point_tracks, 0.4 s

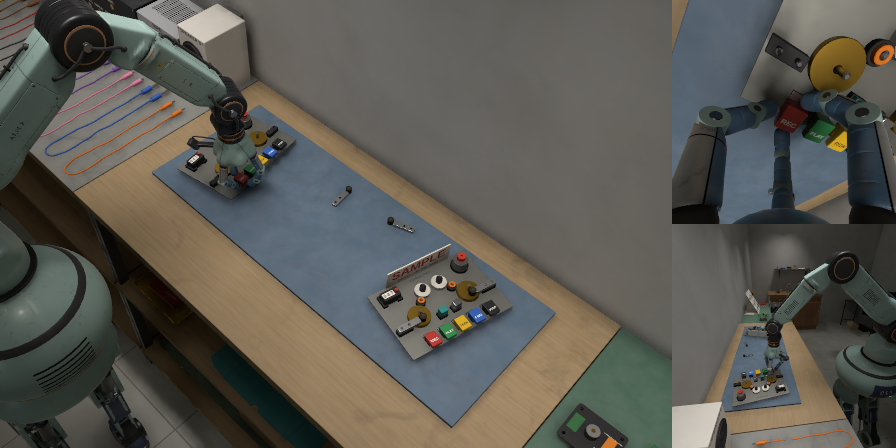R -224 -103 1627, 1 60 80, 57 -66 49, 31, tips 0 -17 144, 26 12 145, -23 11 146. Base. Camera 2085, 2 -64 -77
0: (232.2, 143.4, 1.531)
1: (231.8, 185.7, 1.615)
2: (245.7, 172.0, 1.639)
3: (0.000, -0.017, 0.144)
4: (0.026, 0.012, 0.145)
5: (-0.023, 0.011, 0.146)
base: (0.000, 0.000, 0.000)

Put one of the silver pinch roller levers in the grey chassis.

0: (232.1, 141.4, 1.528)
1: (230.4, 185.1, 1.609)
2: (246.7, 169.1, 1.638)
3: (0.000, -0.028, 0.146)
4: (0.024, 0.014, 0.146)
5: (-0.024, 0.014, 0.147)
